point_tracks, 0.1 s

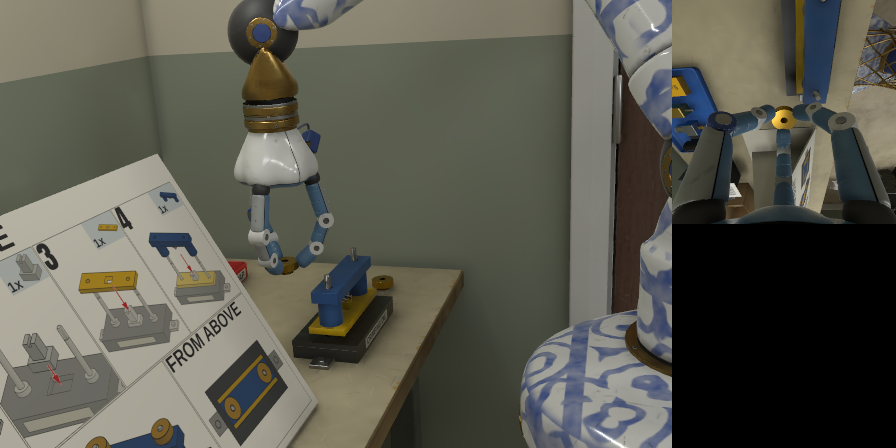R -59 38 895, 7 95 29, 59 19 -78, 24, tips 0 -20 146, 17 10 146, -18 10 146. Base. Camera 408, -7 -96 -29
0: (273.9, 152.9, 0.860)
1: (273.4, 251.7, 0.912)
2: (294.3, 260.4, 0.877)
3: (0.000, -0.020, 0.146)
4: (0.017, 0.010, 0.146)
5: (-0.018, 0.010, 0.146)
base: (0.000, 0.000, 0.000)

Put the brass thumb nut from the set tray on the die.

0: (297.4, 144.9, 0.859)
1: (298.0, 246.7, 0.902)
2: (315.9, 250.8, 0.882)
3: (0.000, -0.009, 0.140)
4: (0.003, 0.001, 0.139)
5: (-0.005, 0.003, 0.138)
